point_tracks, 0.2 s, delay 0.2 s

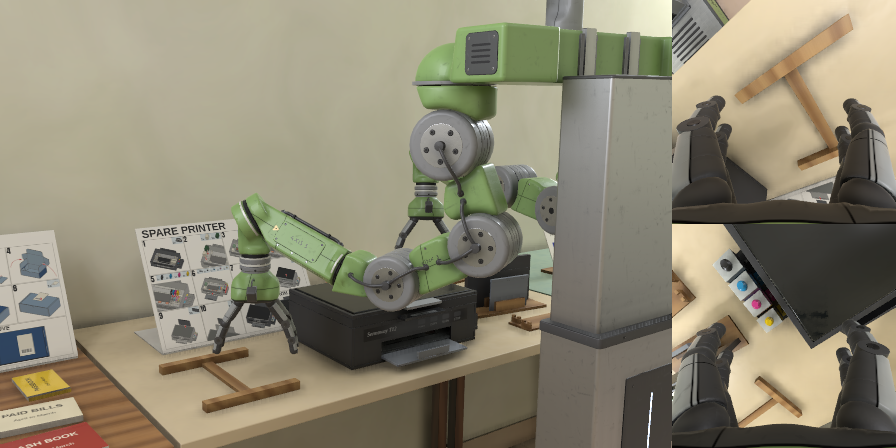R 231 78 1871, -1 100 2, -100 -1 0, 126, tips 18 -73 147, 18 73 147, -18 74 147, -18 -73 147. L -156 235 1416, 0 99 17, -100 0 0, 126, tips 19 74 147, 18 -74 146, -18 -74 147, -18 74 147. Base. Camera 567, 0 -99 -17
0: (424.8, 206.9, 1.869)
1: (452.3, 253.6, 1.871)
2: (395.9, 252.9, 1.871)
3: (0.018, -0.073, 0.147)
4: (0.018, 0.073, 0.147)
5: (-0.018, 0.074, 0.147)
6: (-0.018, -0.073, 0.147)
10: (254.6, 283.7, 1.395)
11: (218.3, 343.0, 1.416)
12: (292.8, 343.3, 1.415)
13: (0.019, 0.074, 0.147)
14: (0.018, -0.074, 0.146)
15: (-0.018, -0.074, 0.147)
16: (-0.018, 0.074, 0.147)
base: (0.000, 0.000, 0.000)

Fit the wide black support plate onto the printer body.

0: (438.0, 206.1, 1.882)
1: (460.2, 252.7, 1.876)
2: (414.4, 251.4, 1.898)
3: (0.018, -0.058, 0.146)
4: (0.018, 0.055, 0.147)
5: (-0.018, 0.055, 0.147)
6: (-0.018, -0.055, 0.147)
10: (254.5, 283.7, 1.395)
11: (218.3, 343.1, 1.416)
12: (292.7, 343.3, 1.416)
